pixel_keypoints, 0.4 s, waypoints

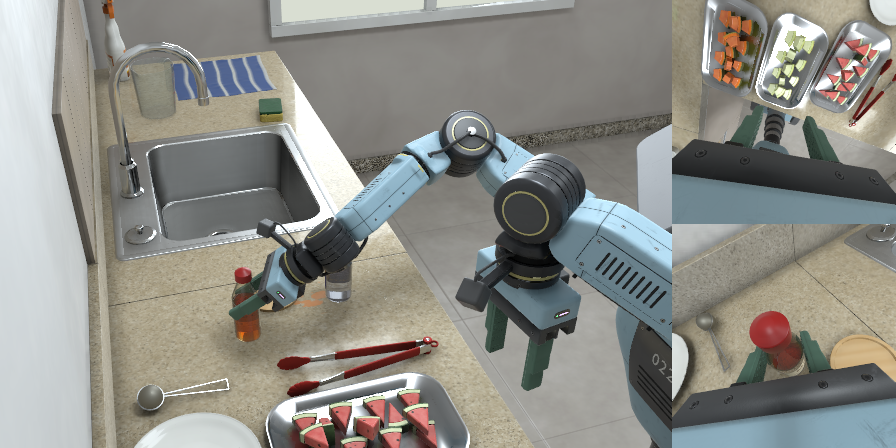R -167 137 1267, -77 49 40, 8 -55 83, 45. L 197 150 807, 1 84 54, -43 -48 76, 56. Camera 1841, 0 -83 -55

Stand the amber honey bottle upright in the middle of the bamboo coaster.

R455556493401620497407591490 L690571499655668500696732501
